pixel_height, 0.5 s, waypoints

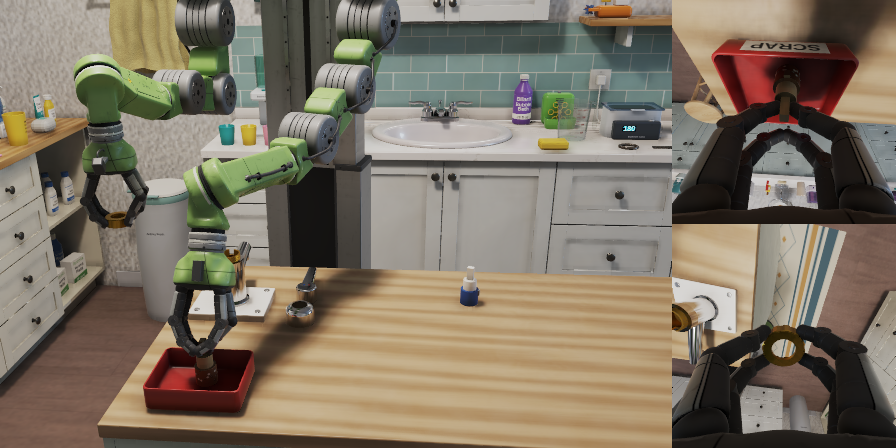R -417 434 1189, 0 100 0, -99 0 -11, 27, tips 19 -21 146, 18 21 146, -18 24 145, -18 -24 146. L -223 553 918, -8 91 -42, 99 4 -10, 3, tips 18 10 145, 18 -9 147, -18 -5 145, -18 5 145. Base. Camera 633, -1 36 93, 100 2 0

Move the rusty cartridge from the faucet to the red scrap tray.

R117216200500500500485t499512496i503483494m503480493r503520493 L199347077500500500507t500504500i500496500m500496500r500504500 B500500500
